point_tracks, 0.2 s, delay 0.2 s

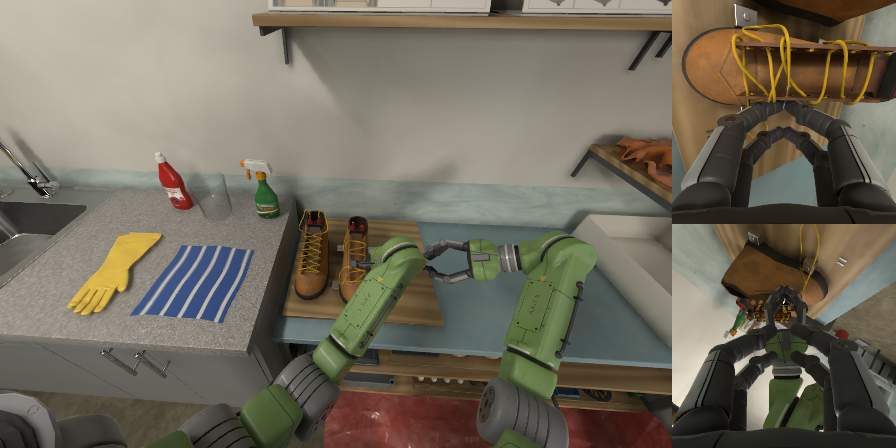R 237 97 638, -80 14 59, -1 97 -24, 14, tips 18 -15 147, 18 15 147, -18 15 146, -18 -15 147. L 117 130 765, -7 24 97, 1 -97 24, 1, tips 19 8 147, 18 -9 147, -18 -6 147, -18 6 147. Base. Camera 728, 0 -74 -67
0: (483.8, 258.5, 0.567)
1: (428.7, 254.7, 0.642)
2: (429.9, 268.2, 0.634)
3: (0.018, -0.015, 0.147)
4: (0.018, 0.015, 0.147)
5: (-0.018, 0.015, 0.146)
6: (-0.018, -0.015, 0.147)
10: (384.3, 262.9, 0.649)
11: (373.8, 262.7, 0.767)
12: (374.0, 269.7, 0.762)
13: (0.019, 0.008, 0.147)
14: (0.018, -0.009, 0.147)
15: (-0.018, -0.006, 0.147)
16: (-0.018, 0.006, 0.147)
base: (0.000, 0.000, 0.000)

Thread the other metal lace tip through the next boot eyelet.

0: (483.7, 258.5, 0.567)
1: (428.6, 254.6, 0.642)
2: (429.7, 268.3, 0.633)
5: (-0.018, 0.016, 0.147)
6: (-0.018, -0.016, 0.147)
10: (380.6, 261.8, 0.641)
11: (378.2, 262.0, 0.760)
12: (378.4, 268.8, 0.755)
13: (0.019, 0.003, 0.145)
14: (0.018, -0.002, 0.144)
15: (-0.018, 0.000, 0.144)
16: (-0.018, 0.000, 0.144)
